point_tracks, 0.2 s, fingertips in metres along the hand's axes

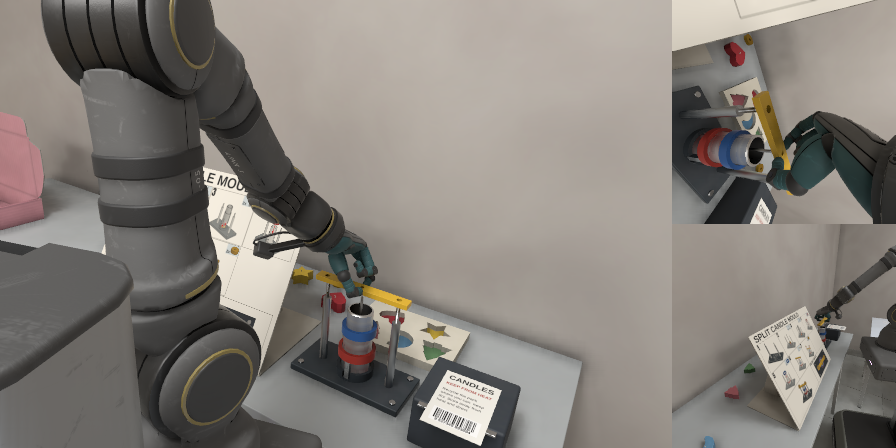R 46 102 733, 40 91 10, 50 -31 81, 7, tips 15 24 91, 15 51 91, 5 37 55. Base. Camera 1313, 7 -93 -36
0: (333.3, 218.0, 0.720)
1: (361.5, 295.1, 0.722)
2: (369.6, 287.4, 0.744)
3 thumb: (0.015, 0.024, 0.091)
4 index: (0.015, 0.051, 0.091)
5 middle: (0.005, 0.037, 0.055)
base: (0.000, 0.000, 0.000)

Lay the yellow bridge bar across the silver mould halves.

0: (334.0, 221.4, 0.723)
1: (363.1, 297.2, 0.727)
2: (369.1, 291.5, 0.744)
3 thumb: (0.014, 0.027, 0.090)
4 index: (0.016, 0.047, 0.089)
